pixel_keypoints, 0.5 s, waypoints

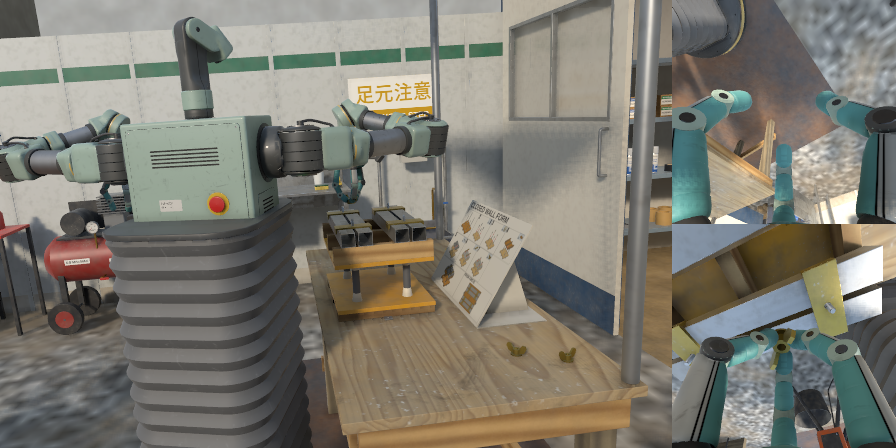R 44 -77 1512, 5 98 18, -71 16 -69, 12, tips 0 -15 146, 10 6 146, -13 7 146. L -631 -57 1551, 7 98 21, -100 6 6, 68, tips 0 42 147, 36 -21 147, -36 -21 147. Base. Camera 537, -7 -98 -21

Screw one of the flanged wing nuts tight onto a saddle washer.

R502399589506454587503456590t500510496i487495493m513490492 L285411500276472500307469500t500500500i500500500m500500500 B500500500
